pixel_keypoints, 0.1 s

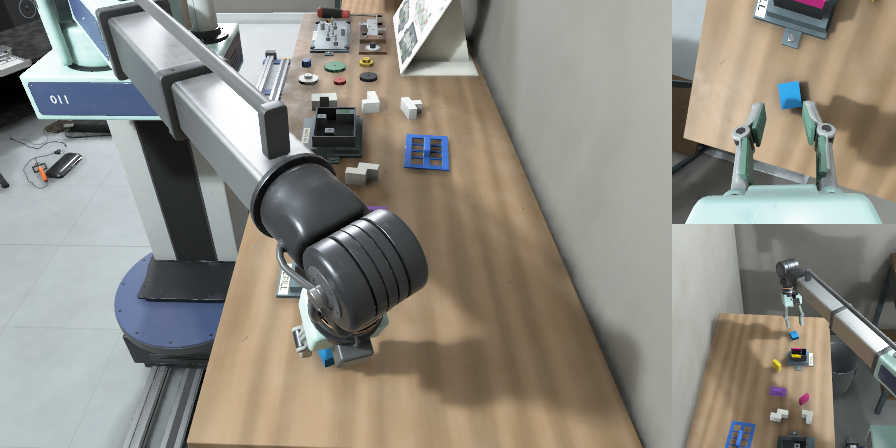R -9 131 573, -13 43 89, 96 -17 22, 43. Camera 531, -2 -76 -65

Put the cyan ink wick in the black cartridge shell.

R518626518473681512523654518
